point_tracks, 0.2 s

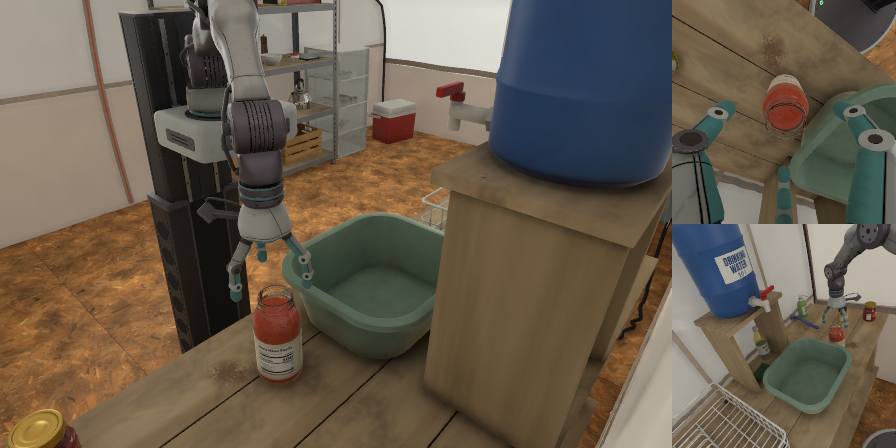R -102 78 676, -1 88 48, 68 -35 65, 103, tips 0 -58 123, 50 29 123, -50 29 123. Camera 589, 1 -88 -48
0: (261.7, 203.0, 0.618)
1: (233.8, 293.2, 0.636)
2: (297.4, 258.5, 0.716)
3: (0.000, -0.058, 0.123)
4: (0.050, 0.029, 0.123)
5: (-0.050, 0.029, 0.123)

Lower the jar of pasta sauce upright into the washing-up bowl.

0: (264.4, 212.4, 0.625)
1: (236.8, 301.7, 0.642)
2: (299.1, 266.0, 0.722)
3: (0.000, -0.059, 0.123)
4: (0.051, 0.029, 0.124)
5: (-0.051, 0.029, 0.124)
